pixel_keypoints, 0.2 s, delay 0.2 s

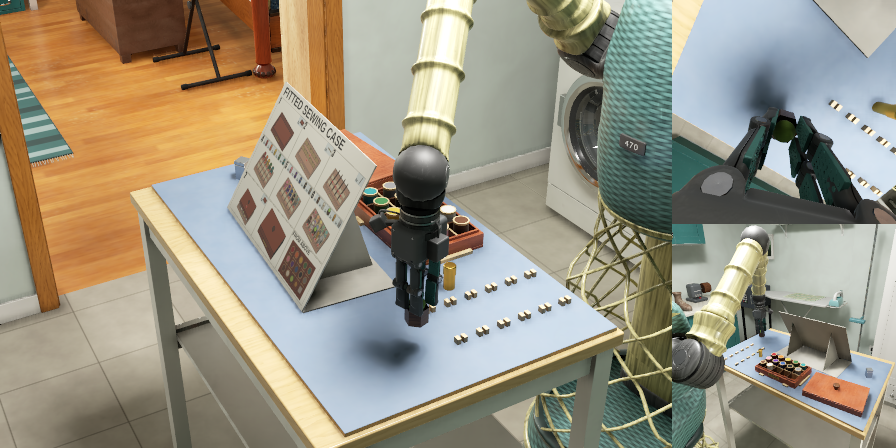R 134 119 1589, 2 86 52, 69 -39 62, 26. Base. Camera 1032, -3 -86 -51

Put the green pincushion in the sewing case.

R585453542576551542591537539
